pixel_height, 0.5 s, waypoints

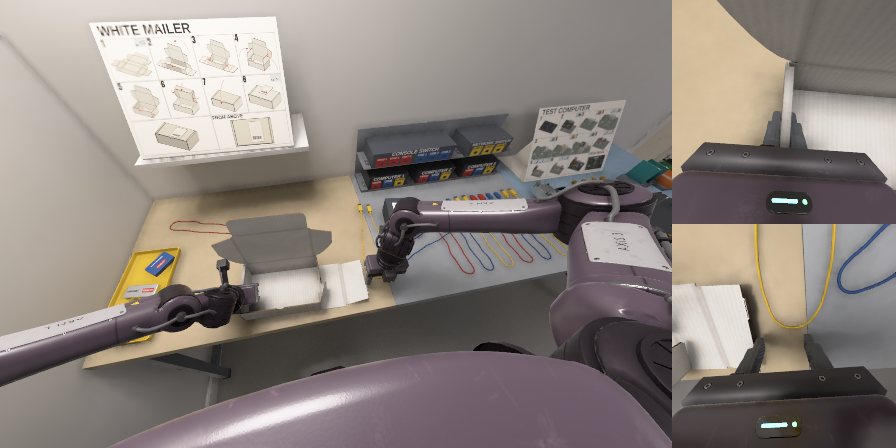R 133 659 299, -6 100 -1, 99 6 14, 56. L -274 664 273, -8 83 55, 99 0 14, 9. Base. Camera 687, 0 78 62, 100 0 0

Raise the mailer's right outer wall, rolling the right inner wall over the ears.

R370278033497500528500 L248289014503501500498 B499499500
